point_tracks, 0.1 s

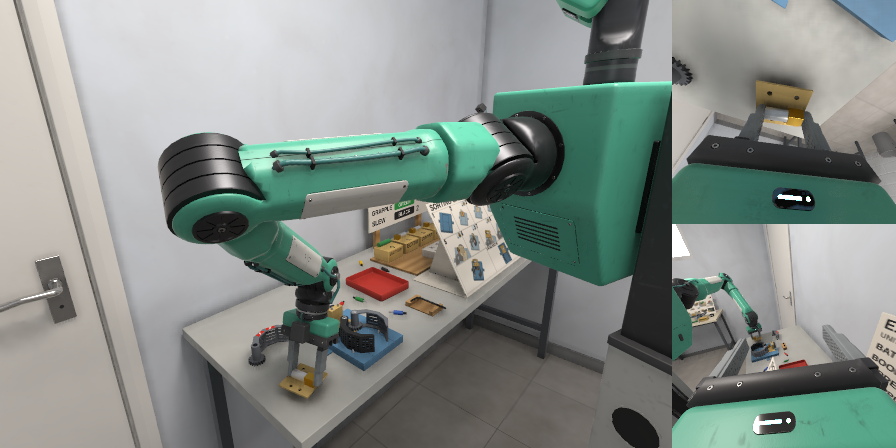R 375 -264 1165, -87 25 -43, -49 -29 82, 110. L -63 305 738, -11 99 4, 86 11 -50, 53. Base. Camera 546, -5 -95 -30
0: (477.5, 135.6, 1.217)
1: (467.2, 143.2, 1.112)
2: (436.8, 139.1, 1.219)
10: (310.4, 314.8, 0.734)
11: (319.1, 378.6, 0.720)
12: (289.9, 367.1, 0.757)
base: (0.000, 0.000, 0.000)

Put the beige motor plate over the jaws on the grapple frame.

0: (477.5, 135.7, 1.217)
1: (467.3, 143.2, 1.112)
2: (436.8, 139.1, 1.219)
10: (310.1, 310.0, 0.731)
11: (317.0, 373.3, 0.719)
12: (291.1, 363.2, 0.751)
